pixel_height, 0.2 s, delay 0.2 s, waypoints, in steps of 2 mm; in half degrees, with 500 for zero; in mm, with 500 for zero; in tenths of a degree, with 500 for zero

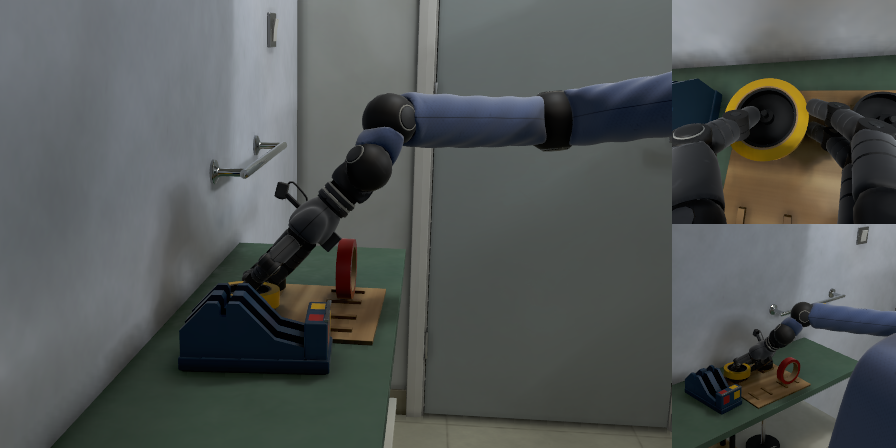R -127 397 1309, -69 72 -8, 9 20 98, 54, tips 0 -40 176, 15 36 177, -15 38 178. Base. Camera 1236, 0 22 98, 100 -1 0

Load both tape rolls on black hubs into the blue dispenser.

R265267435449547495485t500511498i500493499m500490499 B500500500
